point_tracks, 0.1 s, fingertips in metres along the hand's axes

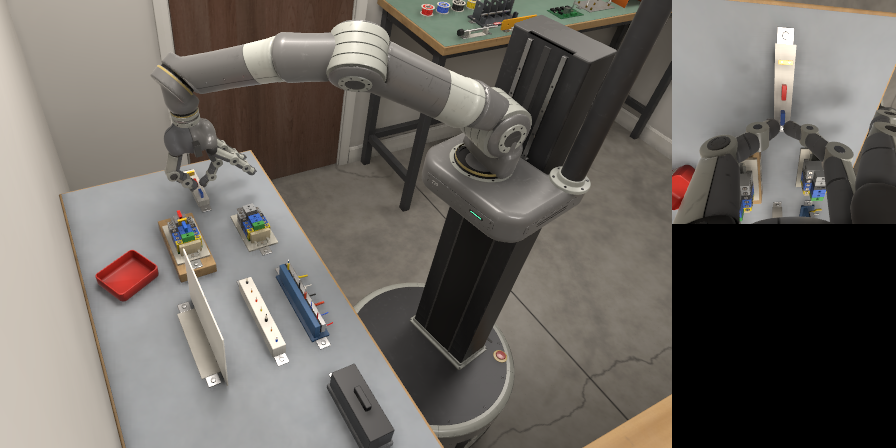R -327 -103 1308, -2 69 72, 89 -32 33, 4, tips 0 -18 174, 30 119 162, 0 9 175, -30 122 159. Camera 1831, 9 -71 -70
0: (189.8, 139.6, 1.222)
1: (193.5, 181.4, 1.304)
2: (203.1, 178.5, 1.312)
3 thumb: (0.000, -0.018, 0.174)
4 index: (0.030, 0.119, 0.162)
5 middle: (0.000, 0.009, 0.175)
6 ring: (-0.030, 0.122, 0.159)

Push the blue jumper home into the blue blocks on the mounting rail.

0: (190.1, 139.6, 1.221)
1: (190.6, 182.2, 1.301)
2: (206.0, 177.6, 1.314)
3 thumb: (0.000, -0.022, 0.176)
4 index: (0.030, 0.124, 0.158)
5 middle: (0.000, 0.020, 0.178)
6 ring: (-0.030, 0.124, 0.156)
